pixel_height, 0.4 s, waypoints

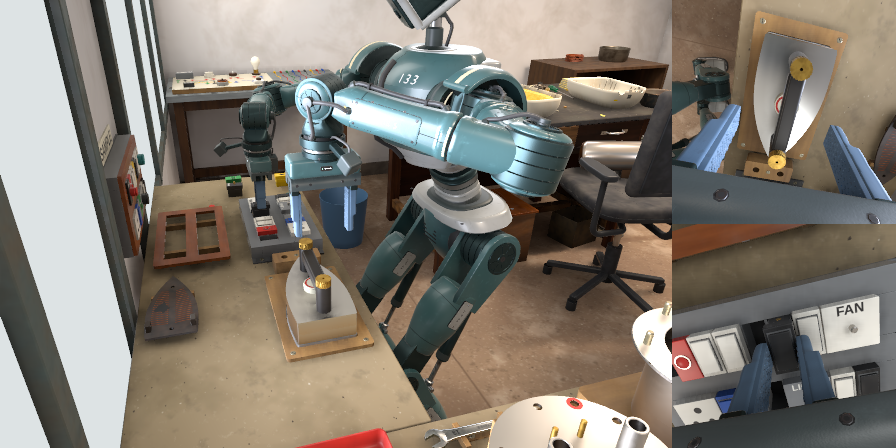R -187 489 1107, -2 100 0, -27 0 96, 23. L -22 365 726, 0 100 0, -96 0 -26, 75. Base. Camera 560, 0 45 89, 100 0 0

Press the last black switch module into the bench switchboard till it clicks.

R260204060500500500510 L323224195 B500500500
